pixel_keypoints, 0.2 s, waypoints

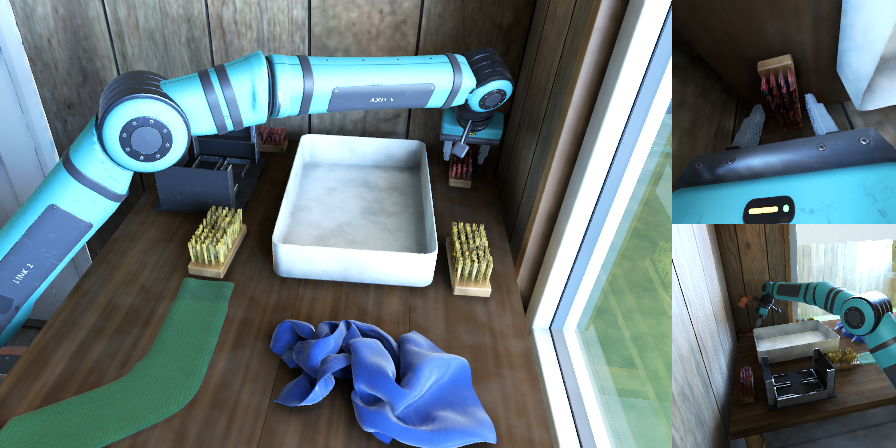R 264 -141 1106, 7 46 89, -98 -13 14, 58. Base. Camera 587, 3 -81 -59

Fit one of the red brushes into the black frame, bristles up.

R633348518644403516606396517 B500500500
